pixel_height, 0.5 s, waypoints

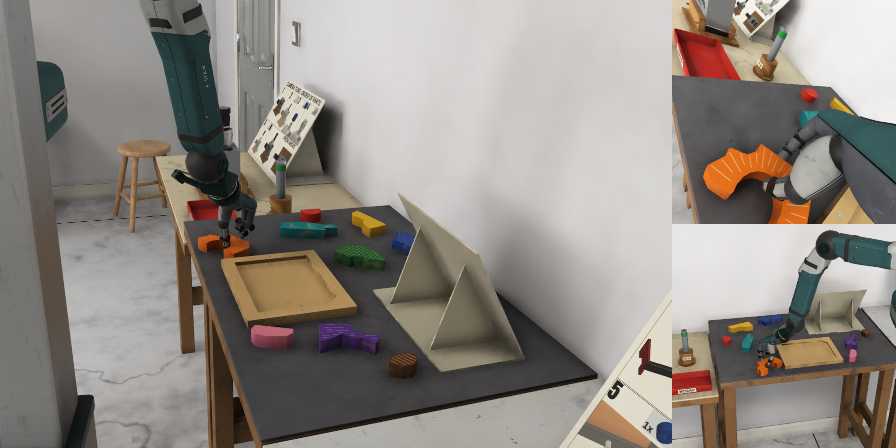R -193 532 1260, -13 99 10, 61 0 79, 14, tips 15 26 124, 16 66 126, 6 44 69. Base. Camera 557, 2 36 93, 100 -4 0

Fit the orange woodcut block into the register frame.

R234236030498495498486t500505499i500494499m500500500 B500500500
